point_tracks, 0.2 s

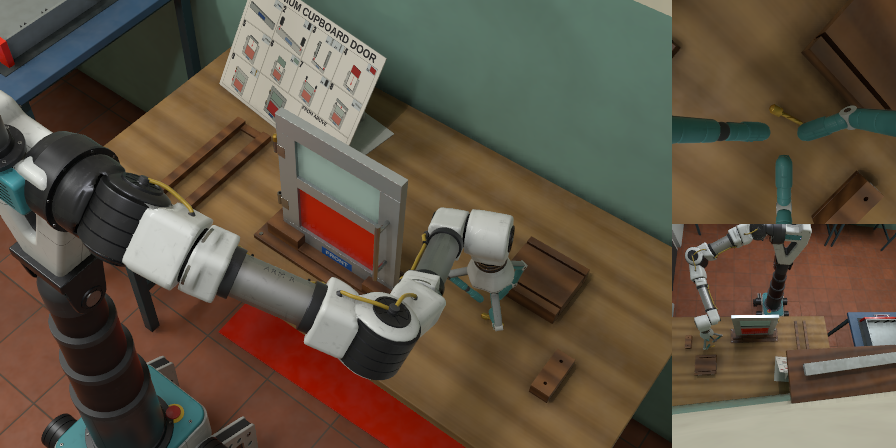R 306 167 1786, 14 51 85, 90 28 -32, 27, tips 0 -20 168, 17 10 168, -17 10 167. Base. Camera 1569, 0 -61 -79
0: (489.5, 279.6, 1.684)
1: (478.2, 303.6, 1.794)
2: (500.9, 311.0, 1.778)
3: (0.000, -0.020, 0.168)
4: (0.017, 0.010, 0.168)
5: (-0.017, 0.010, 0.167)
base: (0.000, 0.000, 0.000)

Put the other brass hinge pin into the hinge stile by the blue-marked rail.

0: (488.6, 280.8, 1.691)
1: (477.5, 304.5, 1.801)
2: (499.9, 312.0, 1.785)
5: (-0.017, 0.010, 0.168)
